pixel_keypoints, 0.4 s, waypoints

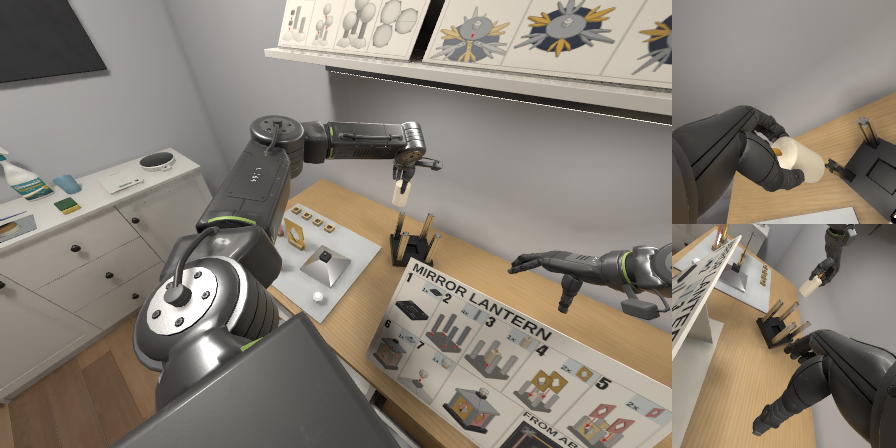R 412 130 460, 0 73 69, -45 -61 65, 81, tips 13 -10 103, 18 89 104, 3 90 105, -11 90 102, -24 88 86. L 212 -118 697, 0 72 69, -36 64 -67, 39, tips 13 -14 104, 18 -64 105, 4 -65 105, -11 -59 102, -23 -60 92. Base. Head 52 44. Camera 654, 0 -72 -69

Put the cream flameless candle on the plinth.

R742537500725624500675566500t500500500 L599426489586484497588471484t501485497i499508499m500507498r500500500l500499500 B500500500 E497500
